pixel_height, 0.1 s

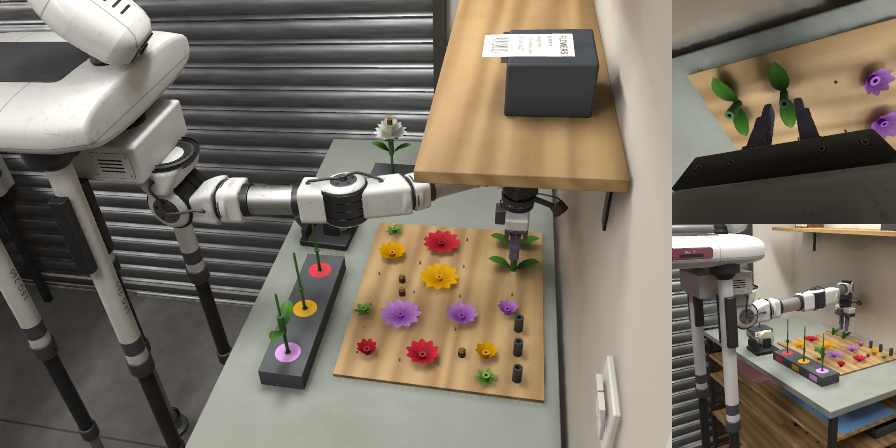R 301 928 1100, 0 100 0, -25 0 -97, 29. Base. Camera 997, -6 60 80, 99 10 0

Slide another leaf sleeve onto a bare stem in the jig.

R513250065 B500500500
